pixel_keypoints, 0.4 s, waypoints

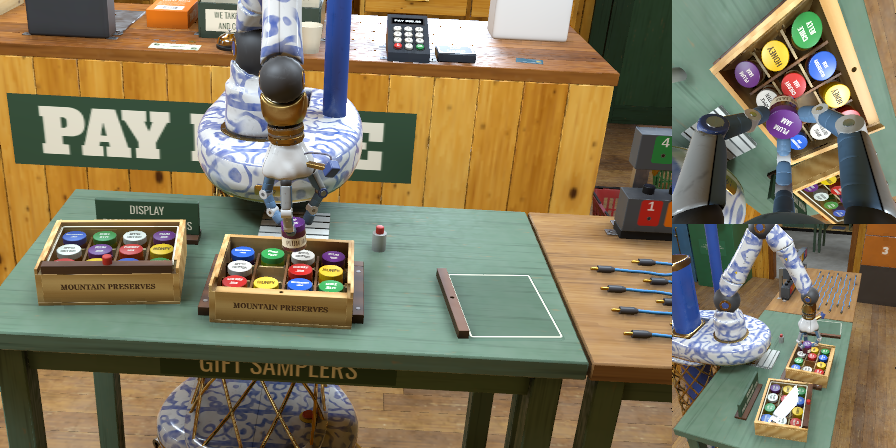R -75 -5 1453, 4 90 44, -90 22 -37, 37, tips 0 -27 146, 23 13 146, -23 13 146. Base. Camera 760, 4 -90 -43

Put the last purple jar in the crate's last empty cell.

R423403486442500479417501494t500511496i486491493m514492494 B500500500
